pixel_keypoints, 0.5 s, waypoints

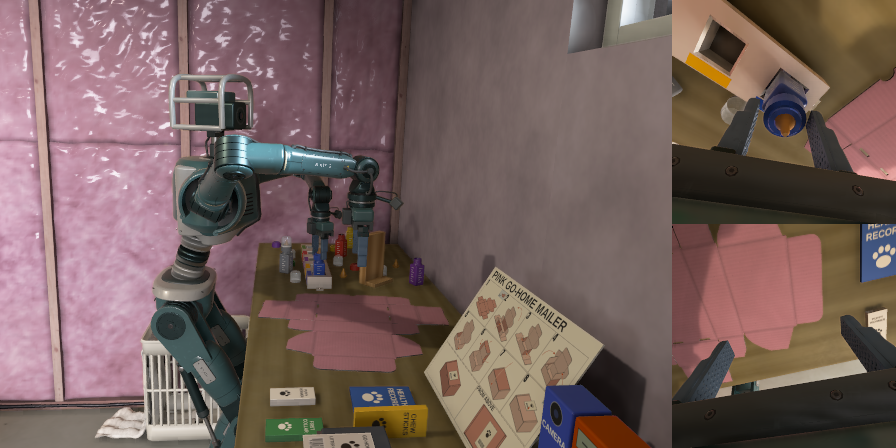R 57 75 1315, -4 98 21, 6 21 -98, 110. L -58 105 1881, -3 98 20, 50 19 -84, 49. Base. Camera 1424, 4 -98 -21

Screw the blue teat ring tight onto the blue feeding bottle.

R524472500 L484493500486544516478543484 B500500500
